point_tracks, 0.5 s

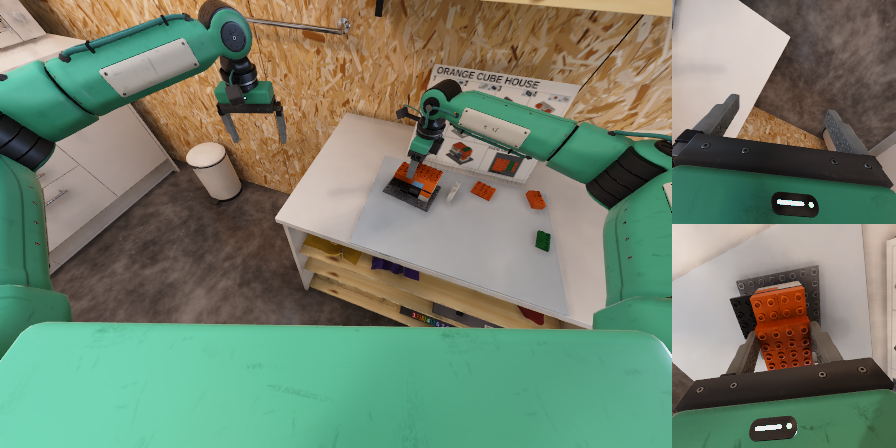R 247 -175 700, 0 56 83, 56 -69 46, 63. L -192 -217 560, 0 57 82, -100 -1 1, 110. Base. Camera 573, 0 -57 -82
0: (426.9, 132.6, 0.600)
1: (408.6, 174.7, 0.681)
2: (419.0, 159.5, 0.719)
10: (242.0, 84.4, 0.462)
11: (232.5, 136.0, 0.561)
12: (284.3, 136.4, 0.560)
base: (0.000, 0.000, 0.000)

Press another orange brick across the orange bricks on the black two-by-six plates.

0: (426.7, 133.0, 0.602)
1: (407.8, 176.1, 0.680)
2: (419.5, 158.8, 0.724)
10: (242.9, 84.4, 0.464)
11: (233.2, 135.7, 0.563)
12: (284.8, 136.2, 0.562)
